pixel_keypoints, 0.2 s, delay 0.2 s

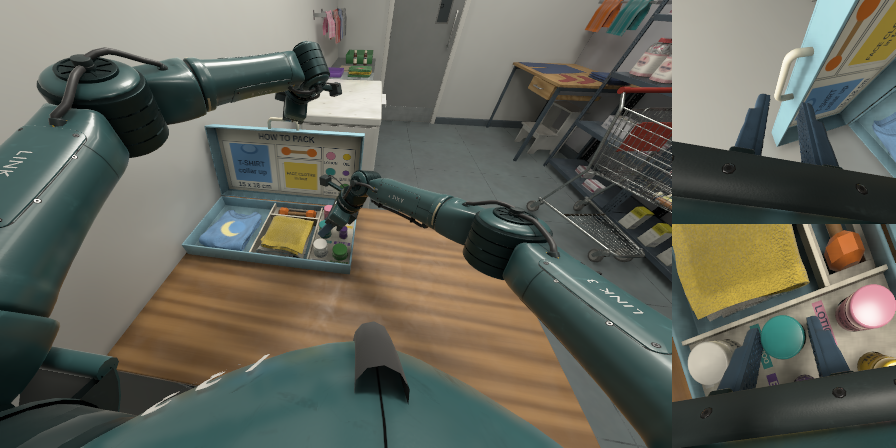R -33 8 683, -50 50 71, 28 -67 68, 43. L -128 -305 601, -38 -9 92, -10 99 6, 28. Base. Head 8 45. Camera 552, 0 -71 -71

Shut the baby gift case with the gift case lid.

R510463481 L462299500 B500500500 E501500
